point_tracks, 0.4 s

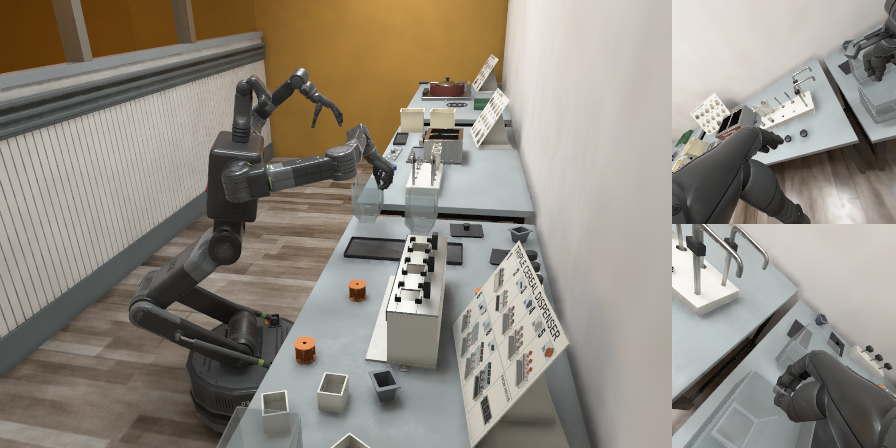R 175 -147 1995, -7 90 43, 99 13 -11, 0, tips 15 42 124, 23 54 125, 6 53 125, -10 43 56, -22 42 51. L -40 -429 2213, 4 92 40, -99 7 -7, 96, tips 15 12 123, 21 -106 124, 4 -106 125, -13 -107 122, -28 -104 102. Base. Camera 831, -4 -92 -40
0: (383.6, 155.5, 1.944)
1: (377.5, 184.7, 1.996)
2: (382.6, 185.4, 1.994)
3: (0.015, 0.042, 0.124)
4: (0.023, 0.054, 0.125)
5: (0.006, 0.053, 0.125)
6: (-0.010, 0.043, 0.056)
7: (-0.022, 0.042, 0.051)
10: (324.4, 95.1, 2.166)
11: (312.3, 124.2, 2.209)
12: (339.1, 122.6, 2.218)
13: (0.015, 0.012, 0.123)
14: (0.021, -0.106, 0.124)
15: (0.004, -0.106, 0.125)
16: (-0.013, -0.107, 0.122)
17: (-0.028, -0.104, 0.102)
base: (0.000, 0.000, 0.000)

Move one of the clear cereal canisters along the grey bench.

0: (383.7, 159.8, 1.950)
1: (377.5, 188.8, 2.003)
2: (382.6, 189.4, 2.001)
3: (0.021, 0.088, 0.092)
4: (0.018, 0.029, 0.111)
5: (0.004, 0.031, 0.113)
7: (-0.021, 0.042, 0.051)
10: (324.3, 95.1, 2.166)
11: (312.2, 124.2, 2.209)
12: (339.0, 122.6, 2.217)
